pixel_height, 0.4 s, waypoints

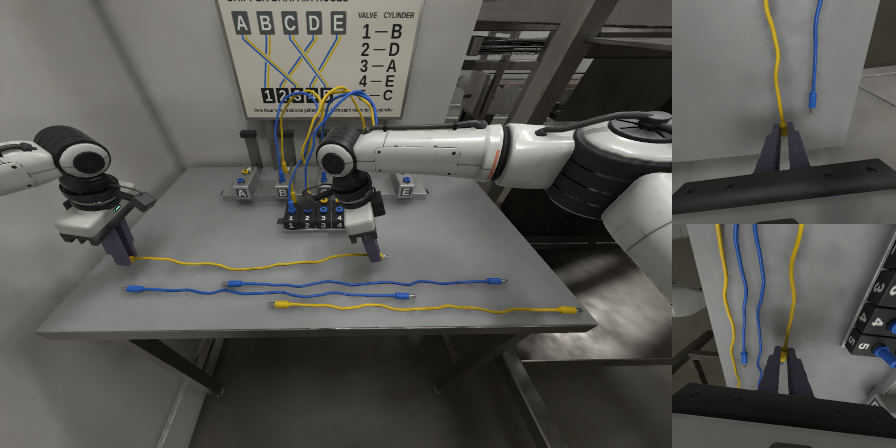R 88 397 329, 31 95 1, 1 -2 100, 13. L -473 397 320, -31 95 0, 5 1 -100, 13. Base. Head 0 43. Camera 444, 0 68 73, 100 0 0

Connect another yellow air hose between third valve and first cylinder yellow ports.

R377234088508525538495 L131235089508478463495 B499500500 E498500
